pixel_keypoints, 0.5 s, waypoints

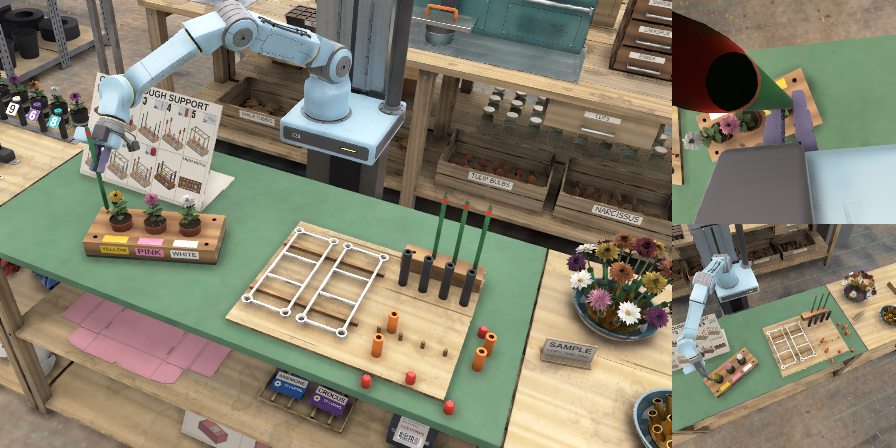R -572 -137 1470, -22 97 -13, -96 -20 18, 9. Base. Camera 1064, 5 -78 -63

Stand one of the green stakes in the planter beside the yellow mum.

R268372485256445485250443484 B500500500
